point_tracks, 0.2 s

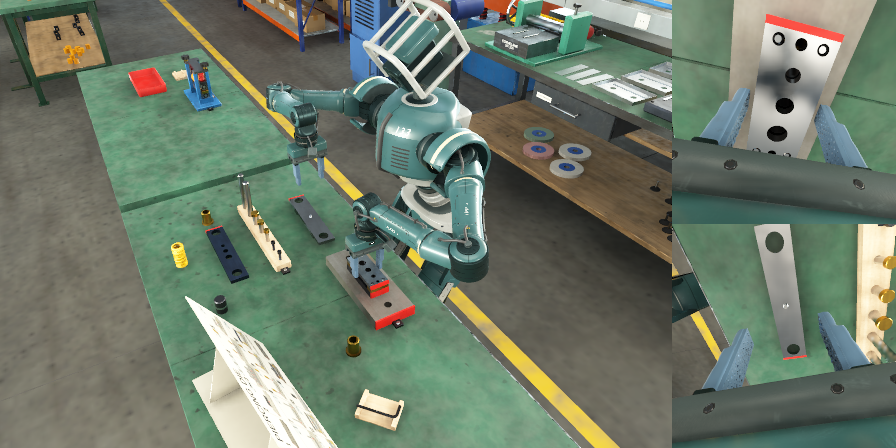R -80 -143 1625, 5 79 61, -89 32 -34, 66. L 87 123 1472, 3 80 60, -89 30 -35, 66. Base. Camera 1067, -4 -79 -61
0: (305.6, 141.9, 1.552)
1: (321.3, 172.5, 1.639)
2: (296.1, 180.5, 1.610)
10: (366.4, 233.5, 1.400)
11: (352.6, 272.4, 1.457)
12: (379.4, 262.4, 1.487)
base: (0.000, 0.000, 0.000)

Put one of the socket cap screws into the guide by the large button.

0: (304.4, 143.6, 1.550)
1: (314.6, 175.7, 1.632)
2: (300.7, 180.6, 1.614)
10: (366.7, 230.8, 1.393)
11: (352.9, 270.0, 1.450)
12: (379.8, 259.9, 1.480)
